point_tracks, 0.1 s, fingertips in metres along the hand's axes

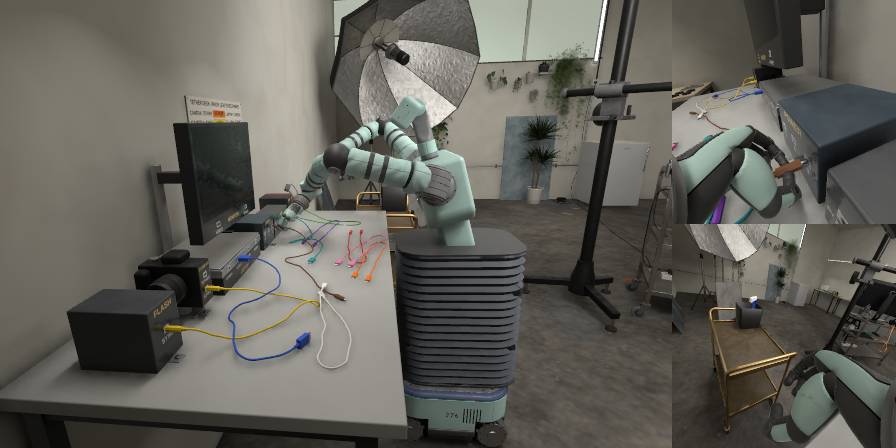R 51 -216 1788, -22 72 66, 88 -15 45, 16, tips 14 20 91, 14 59 92, 6 37 62. L -213 19 1330, -56 78 27, 8 -28 96, 1, tips 15 -28 90, 16 -46 92, 5 -38 52. Base. Camera 423, -2 -96 -27
0: (351.3, 159.3, 1.709)
1: (342.2, 179.9, 1.780)
2: (348.4, 179.2, 1.796)
3 thumb: (0.014, 0.020, 0.091)
4 index: (0.014, 0.059, 0.092)
5 middle: (0.006, 0.037, 0.062)
10: (294.8, 202.4, 1.297)
11: (278.1, 227.4, 1.340)
12: (276.8, 229.1, 1.320)
13 thumb: (0.015, -0.028, 0.090)
14 index: (0.016, -0.046, 0.092)
15 middle: (0.005, -0.038, 0.052)
base: (0.000, 0.000, 0.000)

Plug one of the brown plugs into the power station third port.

0: (351.3, 159.3, 1.709)
1: (342.2, 179.9, 1.780)
2: (348.5, 179.2, 1.796)
4 index: (0.014, 0.059, 0.091)
10: (293.5, 202.1, 1.299)
11: (276.7, 227.2, 1.340)
12: (275.6, 228.8, 1.321)
13 thumb: (0.017, -0.040, 0.085)
14 index: (0.018, -0.036, 0.086)
